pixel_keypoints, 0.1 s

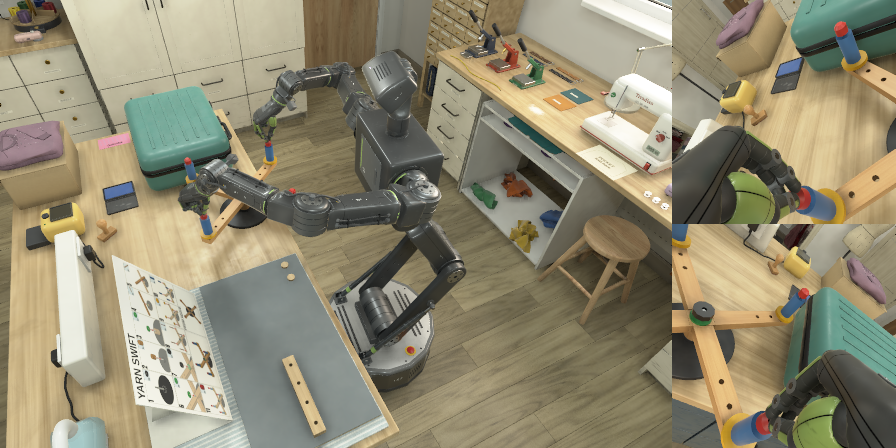R -251 -315 1641, 0 69 72, -96 19 -19, 0, tips 15 41 124, 24 50 126, 6 49 124, -10 40 63, -21 39 57. L -411 -42 1379, -1 69 73, 90 32 -29, 0, tips 15 -42 125, 24 -53 125, 6 -48 124, -10 -40 63, -22 -39 57. Base. Camera 1150, 0 -69 -72

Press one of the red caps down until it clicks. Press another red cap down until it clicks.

R427331506434373506429375506t500507498i498496498m500498499r500501498l500501498 L358439508370484507364482507t500493498i499502499m500502500r500499498l501499498 B500500500
